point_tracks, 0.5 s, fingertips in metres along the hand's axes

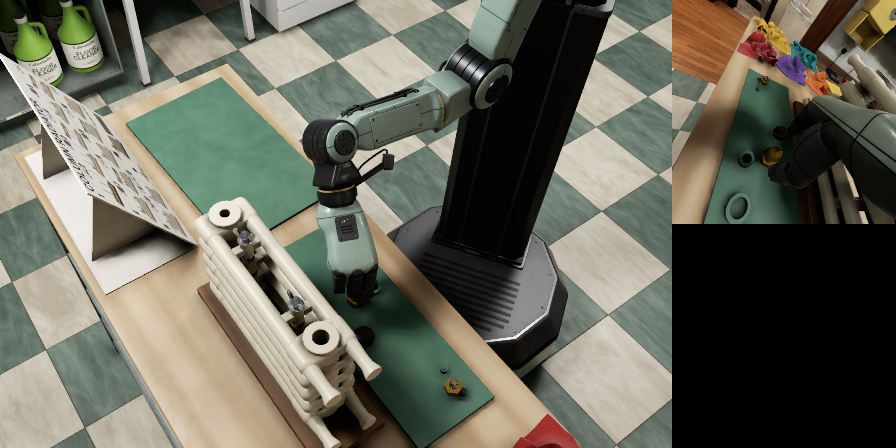R 36 101 1248, 0 61 79, 22 77 -60, 30, tips 19 22 149, 19 90 150, 8 52 89, -13 48 79. Base. Camera 1126, 0 -61 -79
0: (357.7, 240.0, 1.153)
1: (352.3, 269.4, 1.262)
2: (359.2, 292.8, 1.233)
3 thumb: (0.019, 0.022, 0.149)
4 index: (0.019, 0.090, 0.150)
5 middle: (0.008, 0.052, 0.089)
6 ring: (-0.013, 0.048, 0.079)
base: (0.000, 0.000, 0.000)

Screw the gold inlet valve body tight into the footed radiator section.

0: (357.5, 253.7, 1.182)
1: (352.6, 281.2, 1.291)
2: (358.8, 303.4, 1.263)
3 thumb: (0.019, 0.024, 0.149)
4 index: (0.019, 0.087, 0.150)
base: (0.000, 0.000, 0.001)
